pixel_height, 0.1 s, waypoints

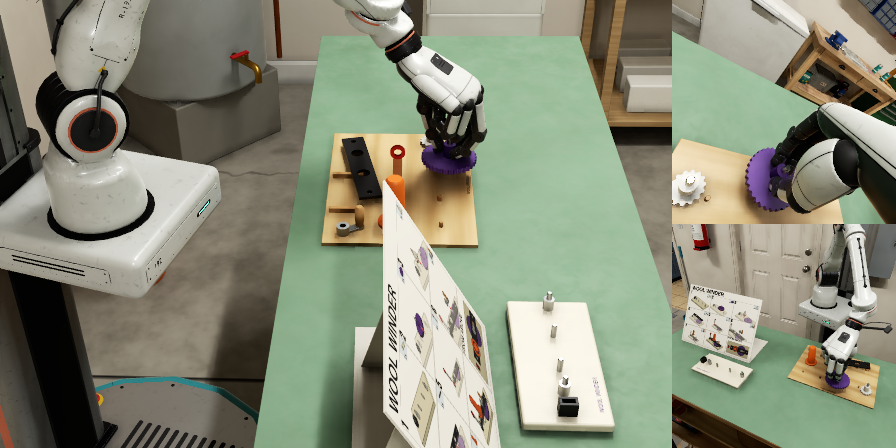R 179 903 1499, 0 100 0, 93 0 -37, 12, tips 22 49 176, 34 82 178, 9 82 177, -14 60 80, -31 59 73. Base. Camera 981, -1 58 81, 100 2 0

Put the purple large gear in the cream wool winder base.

R464154100500510500488t501510497i499494498m500497499r500502499l501500501 B500501500
